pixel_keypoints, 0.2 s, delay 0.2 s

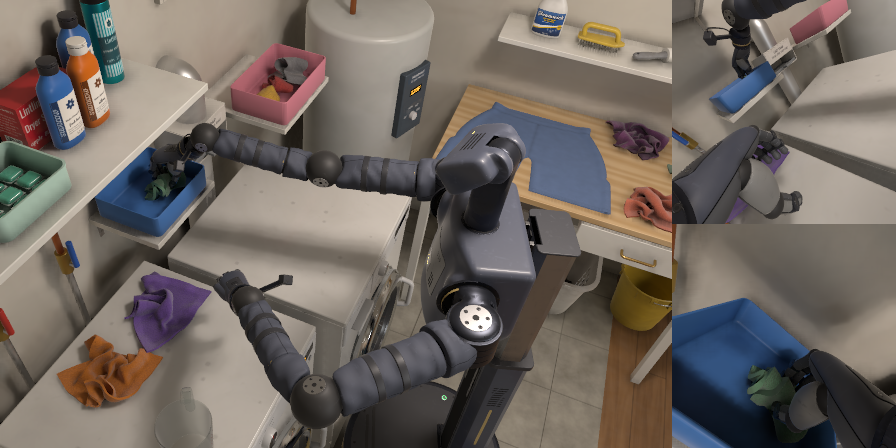R -470 -118 1691, -19 66 73, -93 -36 8, 19, tips 15 31 124, 21 64 125, 4 64 125, -13 69 121, -28 63 110. L -236 182 1536, -4 50 87, 51 75 -41, 56, tips 15 -11 124, 21 -82 125, 4 -82 125, -13 -82 122, -28 -85 109. Base. Camera 2224, 6 -70 -71

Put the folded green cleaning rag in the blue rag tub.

R329387501338440501323431501t500497500i499502500m500503500r500499500l500507500 L401576500411623501399591499t500500500i500500500m500500500r500500500l500501500 B500500500
